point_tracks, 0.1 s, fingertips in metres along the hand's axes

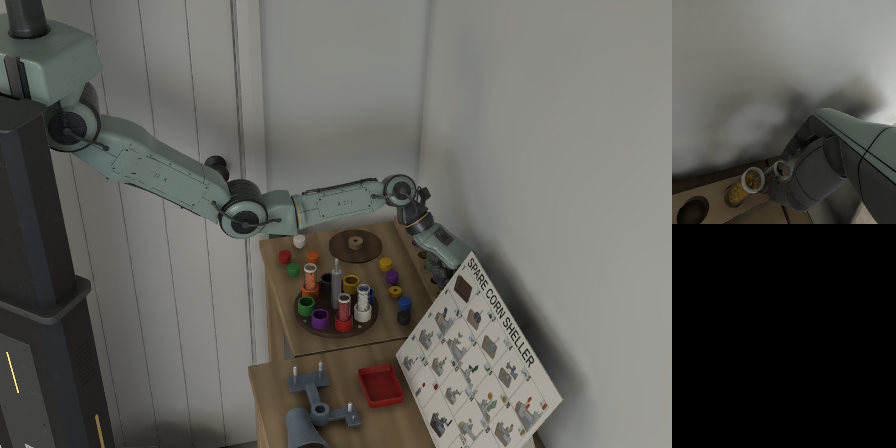R 264 141 2060, 8 84 54, 83 24 -49, 18, tips 20 29 148, 20 82 150, 8 52 89, -13 48 79. Base. Camera 1415, 1 -81 -59
0: (452.2, 241.6, 1.995)
1: (444.9, 283.4, 2.069)
2: (460.3, 288.2, 2.050)
3 thumb: (0.020, 0.029, 0.148)
4 index: (0.020, 0.082, 0.150)
5 middle: (0.008, 0.052, 0.089)
6 ring: (-0.013, 0.048, 0.079)
base: (0.000, 0.000, 0.000)

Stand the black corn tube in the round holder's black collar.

0: (452.1, 243.4, 1.998)
1: (446.0, 285.5, 2.071)
2: (459.2, 289.5, 2.054)
3 thumb: (0.020, 0.033, 0.148)
4 index: (0.021, 0.076, 0.150)
6 ring: (-0.013, 0.048, 0.080)
